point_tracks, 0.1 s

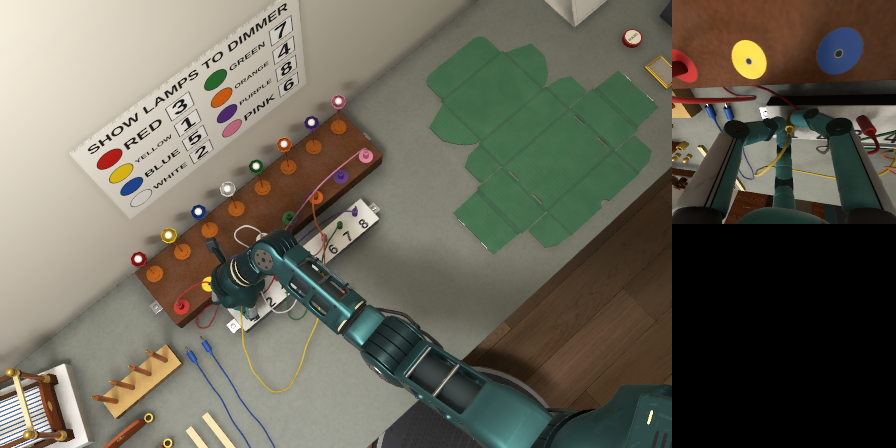R -188 161 1397, -6 47 88, 99 -6 10, 5, tips 0 -6 149, 16 9 152, -8 4 151. Base. Camera 2211, 0 -30 -96
0: (236.7, 280.0, 1.292)
1: (234.1, 304.6, 1.396)
2: (246.9, 303.6, 1.399)
3: (0.000, -0.006, 0.149)
4: (0.016, 0.009, 0.152)
5: (-0.008, 0.004, 0.151)
base: (0.000, 0.000, 0.000)

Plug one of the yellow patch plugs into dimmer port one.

0: (236.7, 279.9, 1.290)
1: (230.4, 304.8, 1.394)
2: (250.4, 303.4, 1.398)
3: (0.000, -0.018, 0.152)
4: (0.015, 0.008, 0.152)
5: (-0.017, 0.010, 0.153)
